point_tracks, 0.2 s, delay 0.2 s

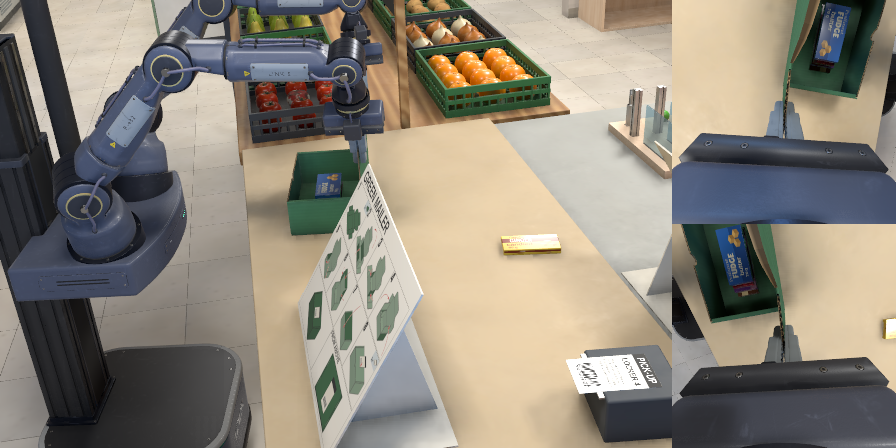R 47 -134 1669, 13 69 72, 99 -2 -16, 2. L 60 -289 1955, 11 98 17, -99 11 1, 2. Base. Camera 859, -9 -88 -47
0: (351.5, 106.8, 1.583)
1: (353.1, 154.8, 1.671)
2: (364.4, 154.4, 1.667)
10: (355.7, 44.3, 1.934)
11: (356.2, 97.8, 1.955)
12: (365.9, 96.8, 1.954)
base: (0.000, 0.000, 0.000)

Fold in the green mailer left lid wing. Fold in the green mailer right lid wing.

0: (333.7, 106.9, 1.594)
1: (344.5, 153.9, 1.681)
2: (354.7, 155.2, 1.670)
10: (341.0, 47.0, 1.929)
11: (348.5, 100.1, 1.948)
12: (357.5, 97.7, 1.956)
